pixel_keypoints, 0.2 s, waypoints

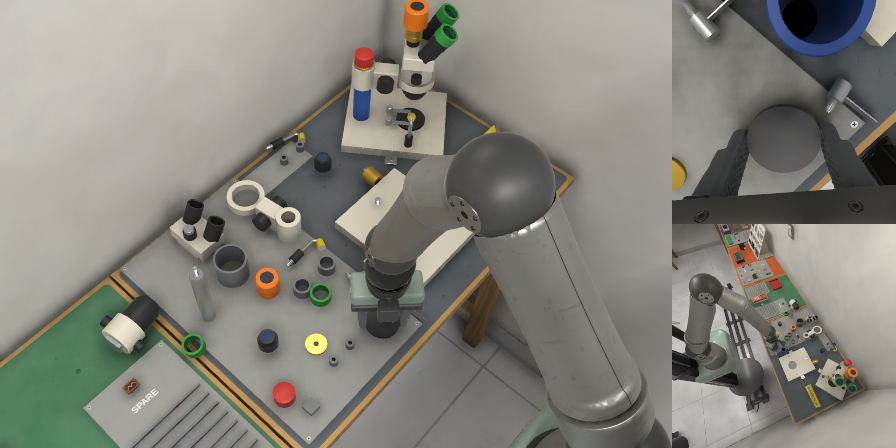R 78 158 1217, 0 56 83, 100 -3 2, 56. Base. Camera 1118, 1 -56 -83

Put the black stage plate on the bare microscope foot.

R551578488526633489566632489 B500500500
